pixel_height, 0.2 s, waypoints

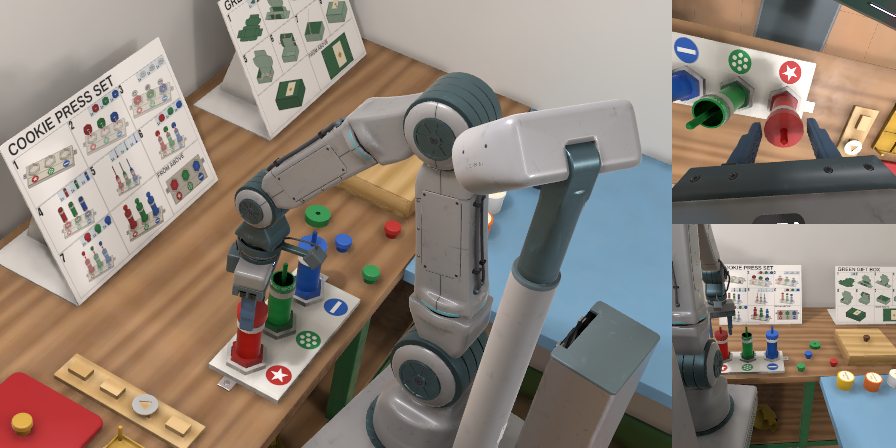R 37 1238 1212, 0 100 -1, -22 -1 -98, 57. Base. Camera 1367, 9 65 75, 99 -13 0

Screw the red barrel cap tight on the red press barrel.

R252308127501491501500 B500500500
